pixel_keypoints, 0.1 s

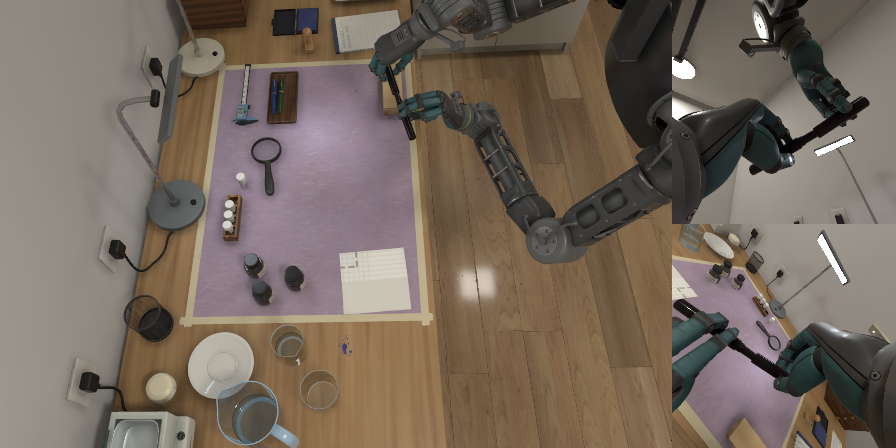R 124 -348 1269, -4 26 96, -95 28 -11, 13, tips 15 32 125, 24 61 125, 6 60 125, -10 43 55. L 155 -252 1245, -97 24 -4, 4 30 95, 12, tips 15 -32 124, 24 -59 126, 6 -59 125, -10 -43 56. Base. Camera 1243, -7 -47 -88

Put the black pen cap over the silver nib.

R553230500556273498548277501t502514496i499493498m500493497r500500500 L618314500567336496568329504t503485495i499508498m500505498r500500500 B500500500
